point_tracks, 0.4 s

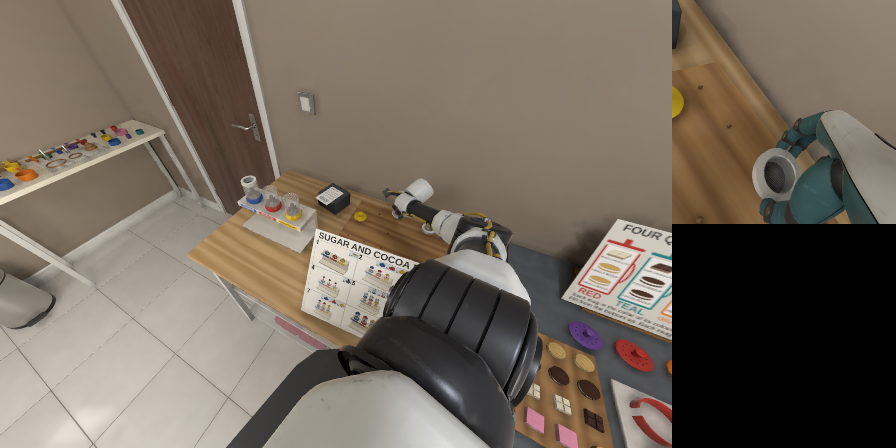R 272 -51 960, 0 68 73, 9 -73 68, 51, tips 15 15 124, 24 81 126, 6 81 125, -10 41 57, -22 41 52. Base. Head -49 47. Camera 757, 0 -68 -73
0: (404.7, 188.9, 0.872)
1: (399.3, 217.0, 0.936)
2: (397.7, 205.5, 0.984)
3: (0.015, 0.015, 0.124)
4: (0.024, 0.081, 0.126)
5: (0.006, 0.081, 0.125)
6: (-0.010, 0.041, 0.057)
7: (-0.022, 0.041, 0.052)
base: (0.000, 0.000, 0.000)
head: (-0.854, 0.818)

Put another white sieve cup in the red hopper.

0: (383.2, 174.1, 0.846)
1: (379.4, 202.8, 0.915)
2: (378.2, 194.0, 0.953)
3: (0.016, 0.034, 0.121)
4: (0.023, 0.071, 0.125)
5: (0.006, 0.072, 0.123)
6: (-0.011, 0.044, 0.055)
7: (-0.022, 0.042, 0.051)
